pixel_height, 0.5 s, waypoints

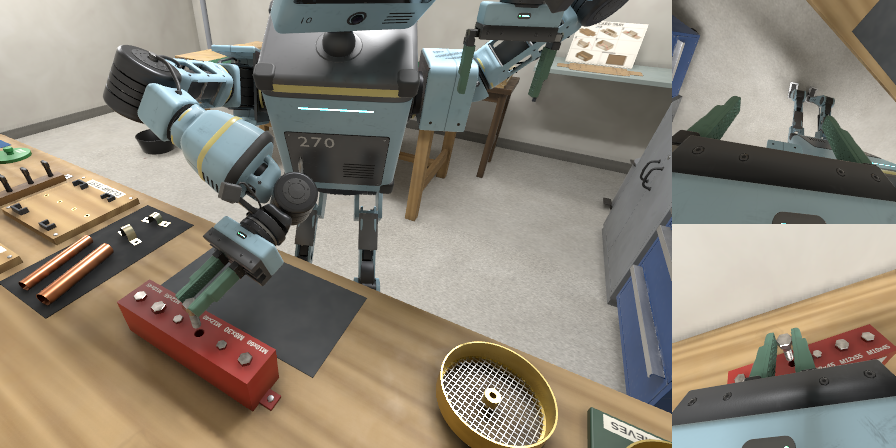R -186 370 335, -60 35 -72, -77 -1 64, 21. L 279 152 624, 0 100 0, -100 0 8, 110. Base. Camera 504, 1 58 82, 100 -2 0

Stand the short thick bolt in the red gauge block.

R196311110500500501479 L498086352 B500500500
